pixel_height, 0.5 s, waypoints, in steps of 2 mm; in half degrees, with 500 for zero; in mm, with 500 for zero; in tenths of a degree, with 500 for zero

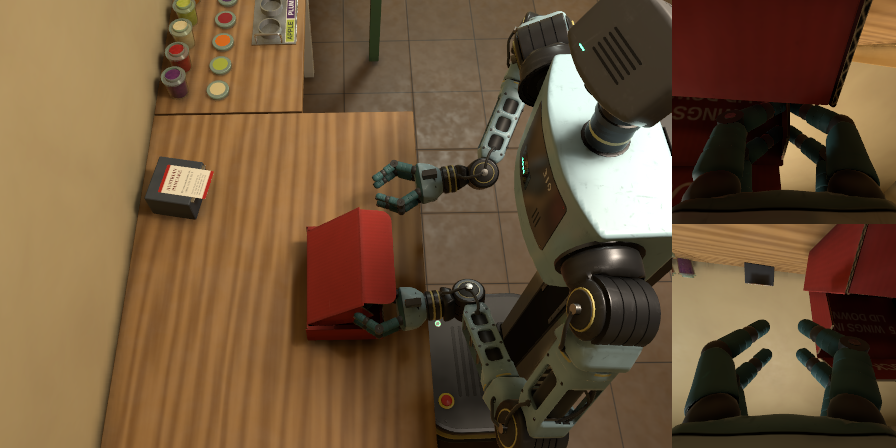R 67 1192 700, -99 12 -10, 12 10 -99, 28, tips 19 -22 131, 19 22 131, -19 22 131, -19 -22 131. L 15 1205 421, -99 3 -11, 11 10 -99, 0, tips 18 9 129, 19 -4 127, -19 -6 128, -19 7 128. Base. Camera 2184, -2 89 46, 100 3 0

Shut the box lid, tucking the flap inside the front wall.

R335171527552456459503t500499500i500502500m500502500r500498500 L357313489500500500500t500486493i501521486m501524483r501473480 B500500500
